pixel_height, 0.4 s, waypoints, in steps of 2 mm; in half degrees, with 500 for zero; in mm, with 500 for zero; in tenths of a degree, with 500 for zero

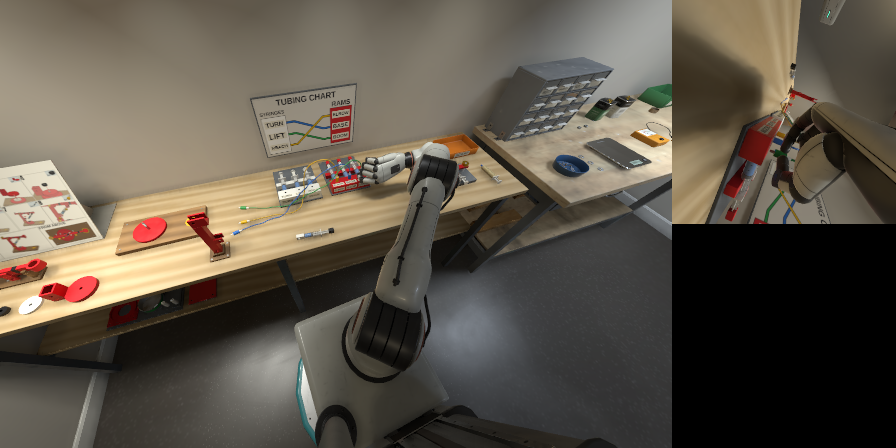R 105 658 782, -77 30 56, -59 0 -81, 0, tips 26 52 154, 28 79 156, 9 64 89, -14 61 79, -31 59 72. Base. Camera 1589, 0 81 59, 100 0 0

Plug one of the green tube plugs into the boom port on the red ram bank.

R358169463500500500500t501505498i500494496m500499500r500500500l501500500 B500500500
